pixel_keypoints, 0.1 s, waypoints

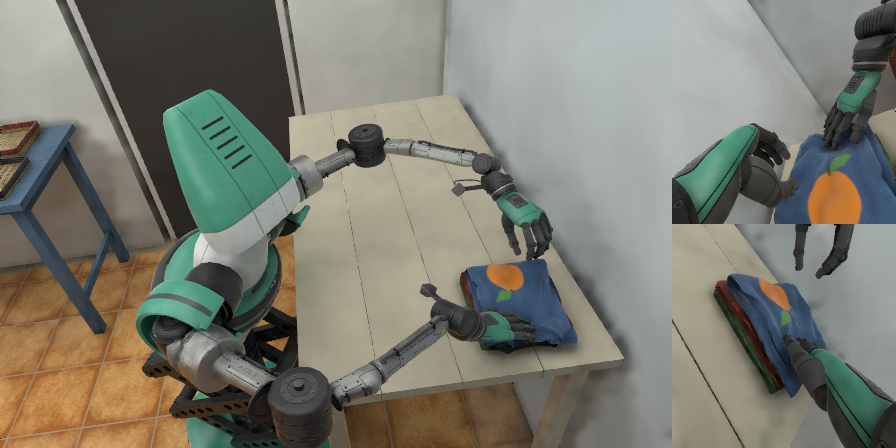R 332 272 1071, 16 77 62, 86 -41 29, 30, tips 56 104 74, 27 144 97, 4 153 102, -17 145 97, -40 123 85. L 430 65 1110, 25 92 30, -37 -20 91, 27, tips 15 -26 124, 21 -68 125, 4 -68 125, -12 -68 122, -28 -71 109. Base. Camera 1751, -11 -76 -65

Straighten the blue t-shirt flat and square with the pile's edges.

R649629500641690501656675499t501500500i500500500m500499501r500500500l500500500 L671458530672528521684535520t500500500i500500500m500500500r500500500l500501500 B500500500
